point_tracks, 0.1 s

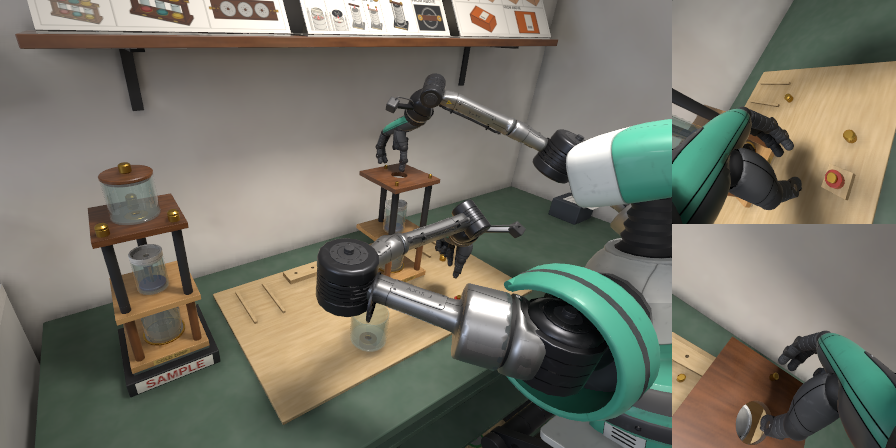R 151 -166 1021, -1 89 45, -53 -38 76, 64, tips 15 7 125, 24 86 125, 7 87 125, -10 41 65, -22 39 59. L 301 109 958, -2 87 50, -14 49 -86, 32, tips 14 -23 125, 24 -70 126, 6 -71 126, -10 -40 66, -21 -39 59. Base. Camera 660, 2 -89 -46
0: (394.6, 116.0, 0.968)
1: (401.4, 165.6, 0.989)
2: (381.5, 157.5, 1.053)
3: (0.015, 0.007, 0.125)
4: (0.024, 0.086, 0.125)
5: (0.007, 0.087, 0.125)
6: (-0.010, 0.041, 0.065)
7: (-0.022, 0.039, 0.059)
10: (462.9, 225.1, 0.898)
11: (455.5, 272.3, 0.936)
12: (452.8, 260.1, 0.981)
13: (0.014, -0.023, 0.125)
14: (0.024, -0.070, 0.126)
15: (0.006, -0.071, 0.126)
16: (-0.010, -0.040, 0.066)
17: (-0.021, -0.039, 0.059)
base: (0.000, 0.000, 0.000)

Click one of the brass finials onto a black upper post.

0: (415.5, 111.8, 0.959)
1: (421.6, 162.0, 0.980)
2: (400.8, 154.0, 1.044)
3: (0.015, 0.008, 0.125)
5: (0.007, 0.086, 0.125)
6: (-0.010, 0.040, 0.065)
7: (-0.021, 0.039, 0.058)
10: (478.0, 235.5, 0.926)
11: (469.4, 280.7, 0.965)
12: (468.4, 268.5, 1.009)
13: (0.015, -0.023, 0.125)
14: (0.024, -0.071, 0.126)
